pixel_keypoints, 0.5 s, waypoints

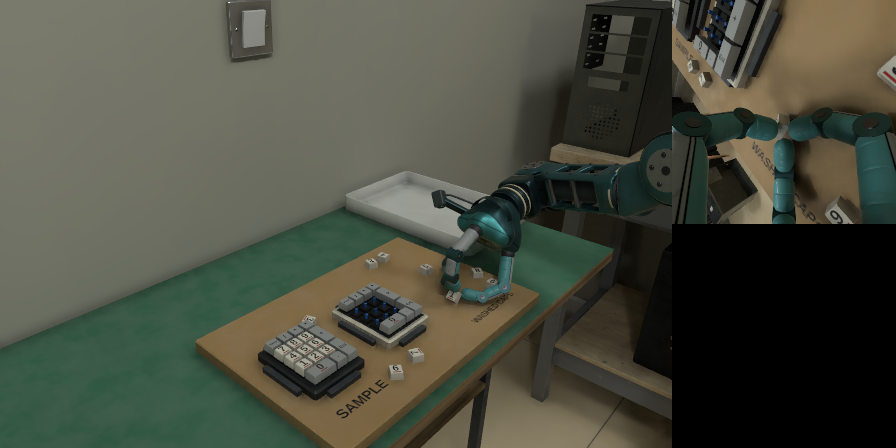R 179 106 859, -50 86 -11, 53 40 75, 11, tips 0 -15 137, 12 7 137, -12 7 137. Base. Camera 1350, 0 -91 -43

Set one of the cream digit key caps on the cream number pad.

R657497504616593501625604507t500497500i504502500m496502500
